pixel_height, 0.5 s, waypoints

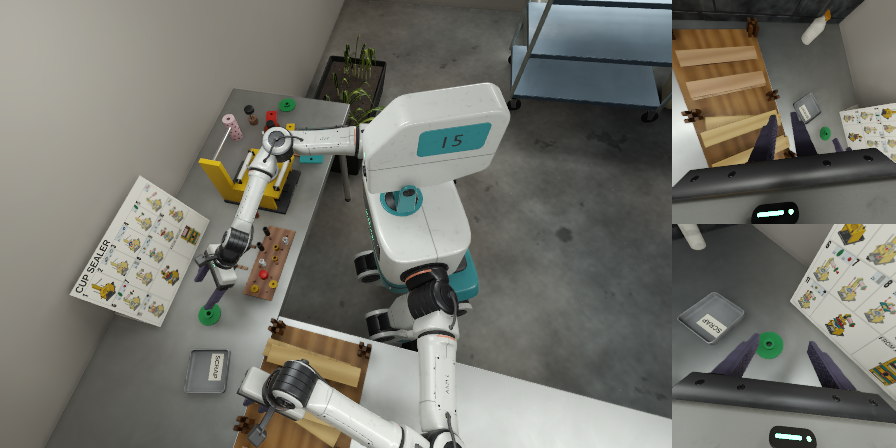R -516 1104 348, -60 73 -32, -46 1 89, 90. L -261 902 28, -50 86 -9, -82 -44 37, 25. Base. Camera 1209, -8 89 46, 100 9 0

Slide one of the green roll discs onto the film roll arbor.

R202309062499496504500 L255402307500499500500 B500500500
